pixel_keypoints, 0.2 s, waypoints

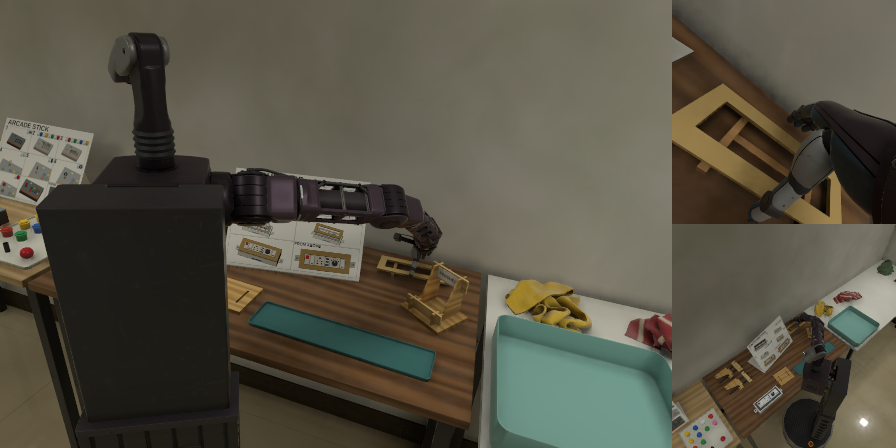R 244 129 1365, -14 87 47, 29 -42 86, 81, tips 13 -20 98, 17 95 101, 3 97 101, -10 97 98, -24 95 80. Base. Camera 722, 7 -90 -44

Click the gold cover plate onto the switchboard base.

R584516504573577504577553504t500505502i500498501m500495503r500494503l500493505 B500500500
